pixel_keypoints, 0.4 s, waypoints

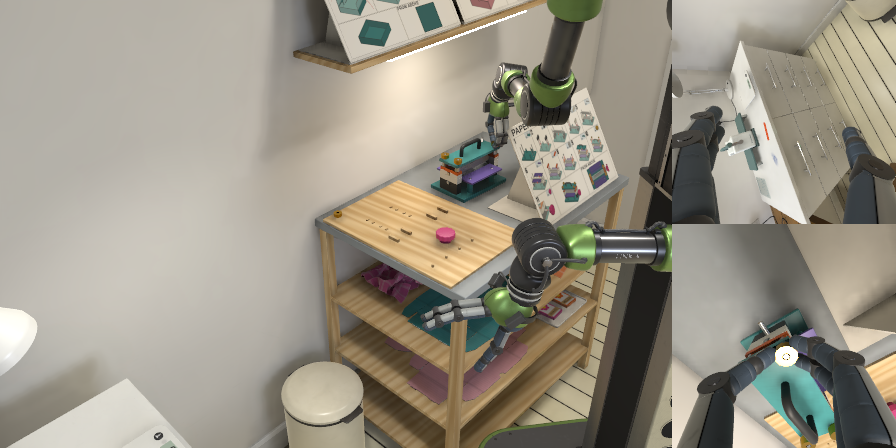R 498 -258 2013, 7 87 49, 25 46 -85, 15, tips 0 -16 144, 12 14 146, -12 17 147. L 215 213 1153, -73 59 35, 69 61 39, 126, tips 0 75 145, 12 -74 147, -12 -74 147. Base. Camera 996, -6 -85 -52

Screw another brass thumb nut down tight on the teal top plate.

R658320498650373497664376502t500496501i500505500m500505500 L672621500642708500592642500i500500500m500500500 B500500500
